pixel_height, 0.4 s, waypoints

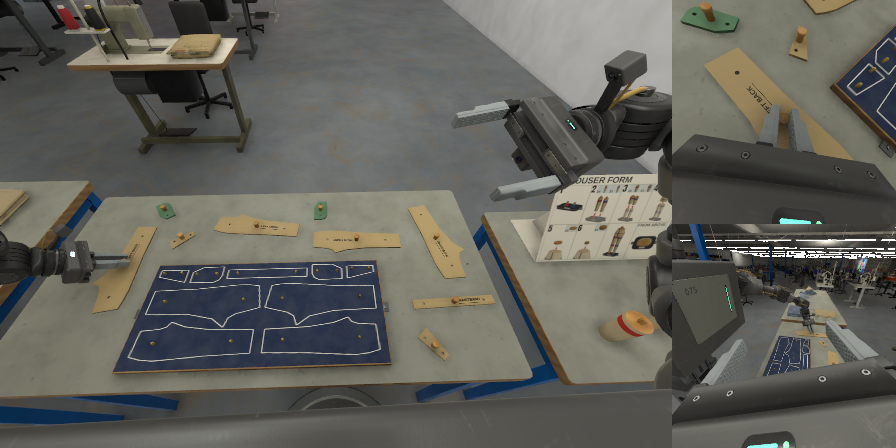R 190 204 281, -97 7 -21, -22 -25 94, 110. L -604 636 377, 56 70 45, 63 0 -78, 14. Base. Camera 661, 0 78 63, 100 0 0

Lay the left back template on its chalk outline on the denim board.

R452148439488513498456 L117254059501500500486 B500500500
